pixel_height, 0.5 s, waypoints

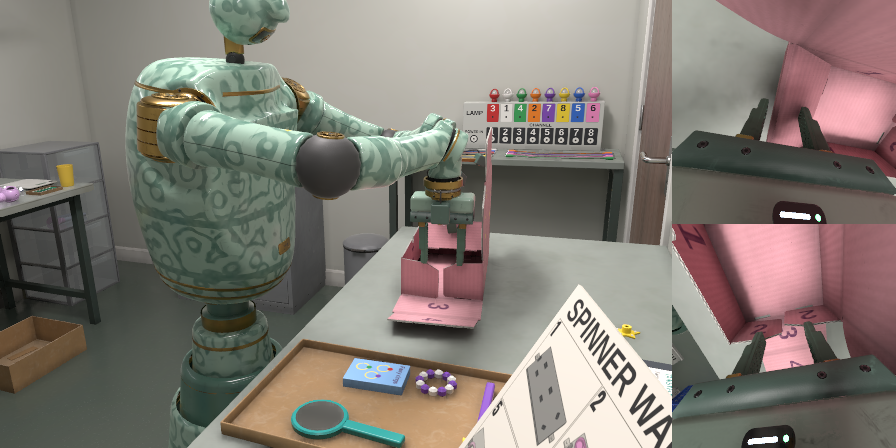R 185 366 1006, 0 100 1, 96 0 -29, 54. L 252 373 1240, 18 98 -5, -28 0 -96, 43. Base. Camera 451, -1 28 96, 100 4 0

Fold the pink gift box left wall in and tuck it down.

R441261077500500501501 L458239042492500471478 B500500500
